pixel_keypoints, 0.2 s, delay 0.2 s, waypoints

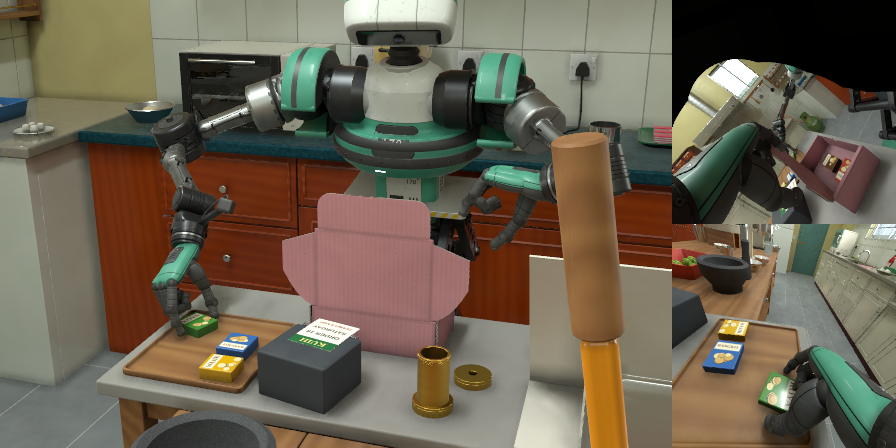R -245 169 1473, 35 93 6, -59 27 -76, 44, tips 15 6 125, 15 87 125, 6 43 74, -10 40 66, -21 39 60. L 222 1 1284, -49 74 46, 57 67 -48, 38, tips 15 -10 125, 15 -83 126, 6 -43 74, -10 -40 66, -21 -39 60. Base. Camera 655, -1 -95 -32

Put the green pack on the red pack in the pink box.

R336546500369634496351647505t500513500i500489500m500500499r500500499l500501499 L689410501656521500630479502t500500500i500500500m500500501r500501500l500500500 B499501500
